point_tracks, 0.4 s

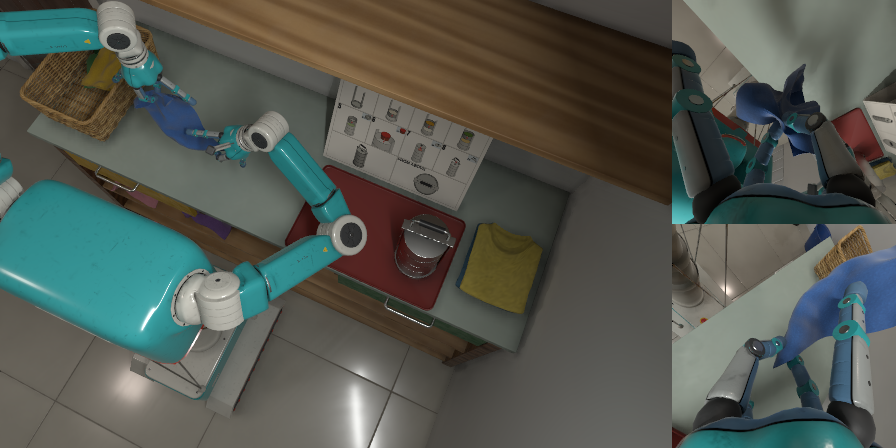R -295 -186 1248, -69 7 72, 25 -91 33, 0, tips 0 -5 123, 81 0 120, 0 3 123, -81 0 120. L -412 -298 1150, 0 35 94, 32 -89 33, 0, tips 0 6 122, 96 0 108, 0 -8 122, -96 0 109. Base. Camera 1330, 0 -34 -94
0: (243.6, 138.7, 1.162)
1: (215.0, 151.4, 1.245)
2: (217.6, 144.5, 1.252)
3: (0.000, -0.005, 0.123)
4: (0.081, 0.000, 0.120)
5: (0.000, 0.003, 0.123)
6: (-0.081, 0.000, 0.120)
10: (134.9, 58.3, 1.038)
11: (156.6, 89.1, 1.153)
12: (152.7, 96.3, 1.147)
13: (0.000, 0.006, 0.122)
14: (0.096, 0.000, 0.108)
15: (0.000, -0.008, 0.122)
16: (-0.096, 0.000, 0.109)
base: (0.000, 0.000, 0.000)

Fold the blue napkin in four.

0: (239.5, 136.0, 1.128)
1: (216.2, 151.5, 1.220)
2: (219.4, 144.4, 1.227)
3: (0.000, 0.022, 0.102)
4: (0.085, 0.000, 0.117)
5: (0.000, -0.032, 0.088)
6: (-0.085, 0.000, 0.117)
10: (135.7, 60.7, 1.047)
11: (157.2, 91.0, 1.163)
12: (153.4, 98.0, 1.156)
13: (0.000, 0.002, 0.120)
14: (0.096, 0.000, 0.109)
15: (0.000, -0.002, 0.120)
16: (-0.097, 0.000, 0.109)
